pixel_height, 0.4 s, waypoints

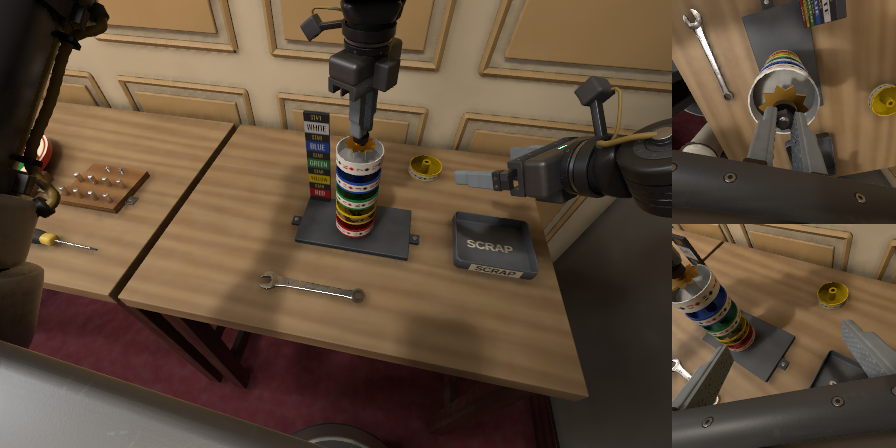R 243 317 384, -40 57 72, 88 0 48, 110. L 42 292 451, 0 100 0, 64 0 77, 16. Base. Head 15 50. Camera 567, 0 77 64, 100 0 0

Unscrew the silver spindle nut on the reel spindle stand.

R491164250 L361125275500391500484 B500500500
